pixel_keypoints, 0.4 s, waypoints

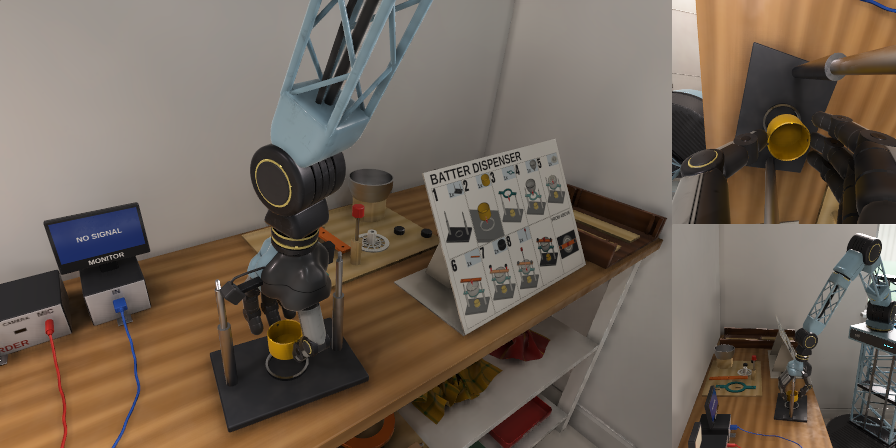R -72 168 614, -11 82 56, -61 -50 62, 51, tips 0 -33 174, 30 45 178, 0 42 178, -30 45 178. Camera 520, 2 -88 -47

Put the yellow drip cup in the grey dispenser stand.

R457598518462701524442663508t500508498i500500500m500490499r500500500
